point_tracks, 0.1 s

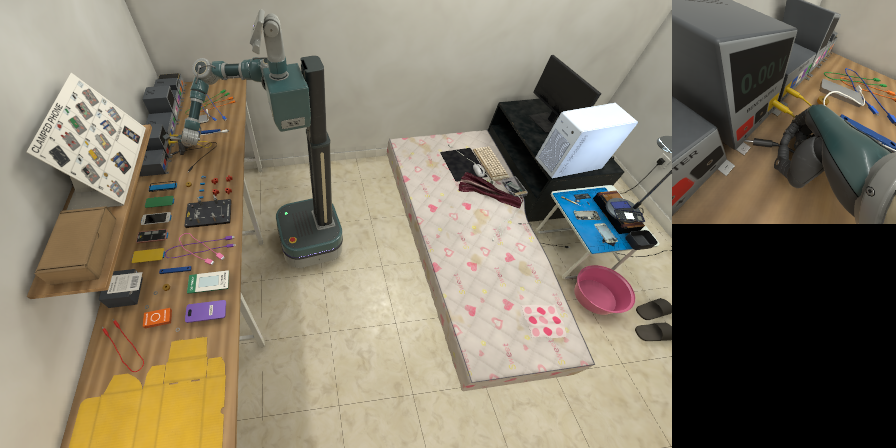R -827 -384 1936, -37 61 70, -34 -79 51, 0, tips 18 37 105, 19 50 108, 6 43 65, -10 40 58, -21 40 53. Base. Camera 1305, -1 -60 -80
0: (181.7, 133.4, 1.852)
1: (180.3, 152.3, 1.931)
2: (179.8, 149.7, 1.941)
3: (0.018, 0.037, 0.105)
4: (0.019, 0.050, 0.108)
5: (0.006, 0.043, 0.065)
6: (-0.010, 0.040, 0.058)
7: (-0.021, 0.040, 0.053)
base: (0.000, 0.000, 0.000)

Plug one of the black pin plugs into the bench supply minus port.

0: (182.5, 132.9, 1.848)
1: (181.0, 151.8, 1.928)
2: (180.6, 149.2, 1.938)
3: (0.018, 0.043, 0.102)
4: (0.021, 0.043, 0.102)
5: (0.006, 0.044, 0.063)
6: (-0.009, 0.041, 0.057)
7: (-0.021, 0.041, 0.052)
